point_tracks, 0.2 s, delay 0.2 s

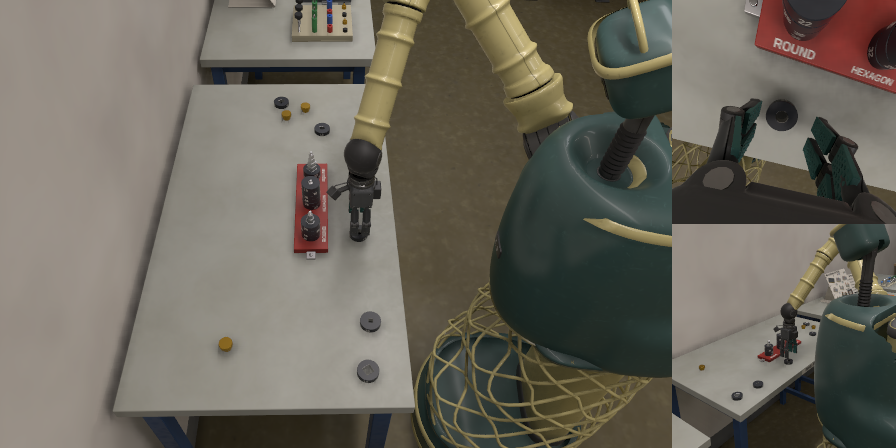R 61 -13 1425, -1 63 77, -2 -77 63, 66. Base. Camera 1153, 1 -64 -77
0: (360.0, 186.8, 1.332)
1: (358.9, 231.0, 1.398)
2: (357.4, 205.7, 1.452)
base: (0.000, 0.000, 0.000)

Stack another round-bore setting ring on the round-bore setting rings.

0: (360.9, 189.9, 1.338)
1: (359.9, 234.0, 1.403)
2: (358.3, 208.8, 1.458)
